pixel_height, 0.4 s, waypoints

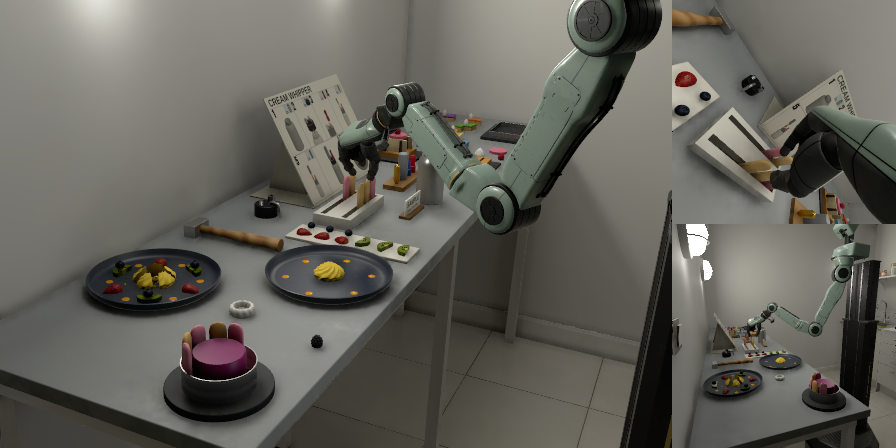R 79 556 1788, 15 91 39, -87 -7 49, 15, tips 19 33 149, 20 81 151, 8 52 89, -13 48 79. Base. Camera 672, 1 36 93, 100 -3 0

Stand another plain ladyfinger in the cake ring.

R360171115501500500499t501500500i500500500m500500499r500500499 B501500500
